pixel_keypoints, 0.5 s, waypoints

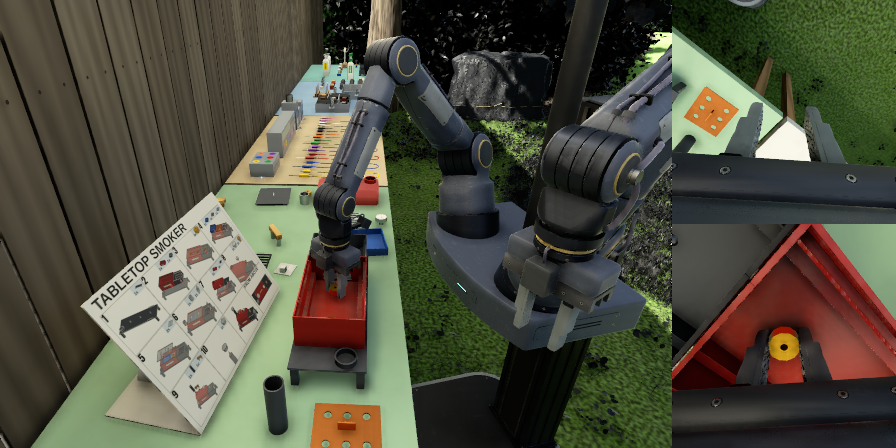R -1 150 975, 1 88 48, 71 33 -62, 25. L 260 133 540, 1 88 48, 55 40 -74, 38. Base. Camera 675, -1 -88 -48

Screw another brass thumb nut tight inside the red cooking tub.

R498530499501589500495603497 L724535500 B500500500
